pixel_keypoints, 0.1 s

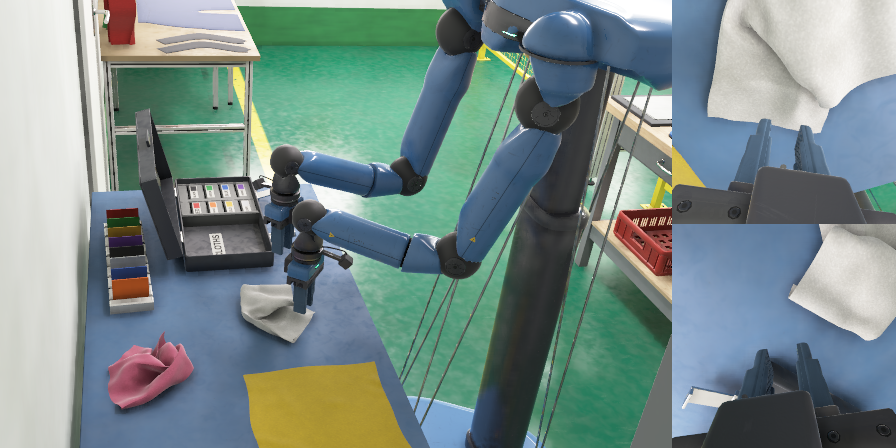R -129 52 1896, -8 87 49, -53 38 -76, 26. L -74 179 1783, -8 87 50, 37 -43 82, 26. Base. Camera 1102, 8 -86 -50

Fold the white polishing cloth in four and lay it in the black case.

R458459510461519510450530510 L472551509473609508464625509 B500500500
